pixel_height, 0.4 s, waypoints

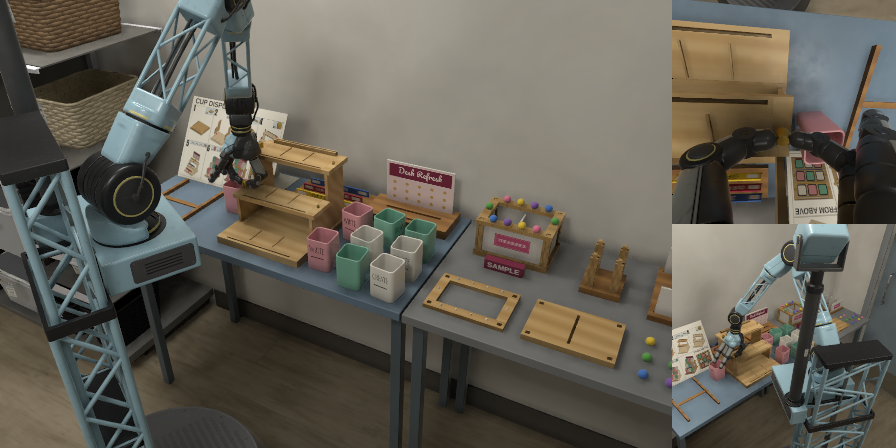R -316 881 1697, -6 100 4, -86 -7 51, 14, tips 0 -21 157, 30 107 171, 0 16 160, -30 105 171. Base. Camera 1020, -2 52 85, 100 3 0

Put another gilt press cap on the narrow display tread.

R244183141500500500503t500498500i500500501m500502499r500500500 B500500500
